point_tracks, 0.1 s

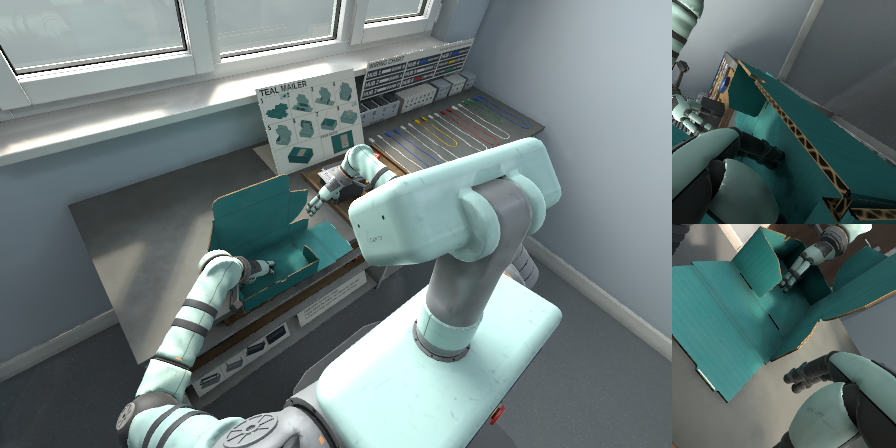R -41 -54 1077, -25 54 81, -78 38 -49, 81, tips 13 -11 103, 18 89 104, 3 89 105. L -219 150 905, -30 43 85, -79 39 -47, 81, tips 13 10 102, 18 -88 105, 4 -89 105. Base. Camera 1537, 14 -65 -75
0: (331.0, 183.0, 0.980)
1: (334.4, 200.9, 1.101)
2: (309.7, 211.9, 1.052)
3: (0.013, -0.011, 0.103)
4: (0.018, 0.089, 0.104)
5: (0.003, 0.089, 0.105)
10: (259.5, 263.2, 0.802)
11: (238.0, 286.5, 0.881)
12: (271.2, 269.3, 0.928)
13: (0.013, 0.010, 0.102)
14: (0.018, -0.088, 0.105)
15: (0.004, -0.089, 0.105)
base: (0.000, 0.000, 0.000)

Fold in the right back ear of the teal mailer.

0: (318.5, 182.0, 0.976)
1: (323.5, 199.7, 1.098)
2: (298.1, 210.8, 1.050)
3: (0.013, -0.011, 0.104)
10: (259.3, 265.2, 0.810)
11: (239.6, 287.6, 0.890)
12: (269.2, 272.3, 0.934)
13: (0.017, 0.005, 0.103)
14: (0.020, -0.088, 0.105)
15: (0.005, -0.092, 0.105)
